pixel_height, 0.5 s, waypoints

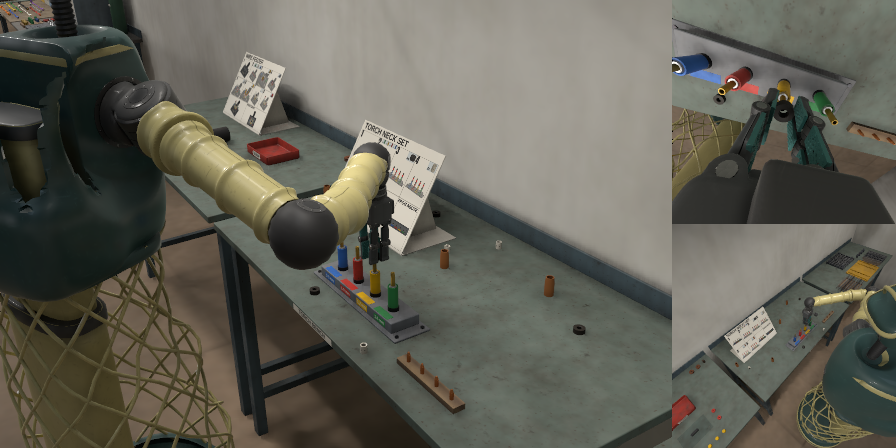R 49 803 1530, 0 100 0, 49 0 -87, 24. Base. Camera 957, -2 43 90, 100 5 0

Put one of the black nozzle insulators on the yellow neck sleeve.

R374252153500500500491 B500500500
